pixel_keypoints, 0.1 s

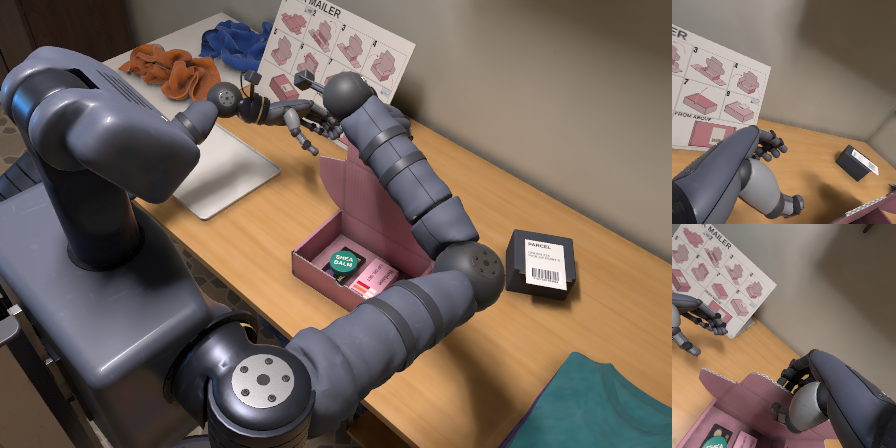R 69 -128 1080, 0 65 76, 62 -60 51, 23, tips 15 28 124, 21 66 125, 4 65 125, -13 66 122, -28 68 110. L -23 -179 1264, 69 73 0, -62 59 -53, 64, tips 15 -7 125, 21 -85 125, 4 -86 126, -13 -87 122, -28 -92 108. Base. Camera 1752, 4 -68 -73

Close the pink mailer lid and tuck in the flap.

R541313500531400502543384498t500503500i500496500m500495500r500494500l501494500 L453315496480391497502363494t500496500i500504500m500504500r500505500l500506501 B500500500
